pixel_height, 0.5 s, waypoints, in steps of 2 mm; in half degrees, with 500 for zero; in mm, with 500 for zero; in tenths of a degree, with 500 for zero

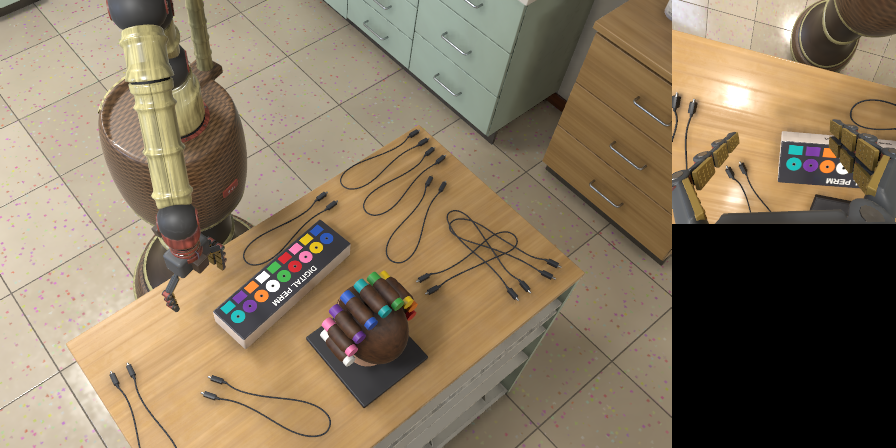R -288 1467 800, 0 100 0, 58 0 82, 132. Base. Camera 2437, 2 83 56, 100 -2 0

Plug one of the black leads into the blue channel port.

R230239484501459497460
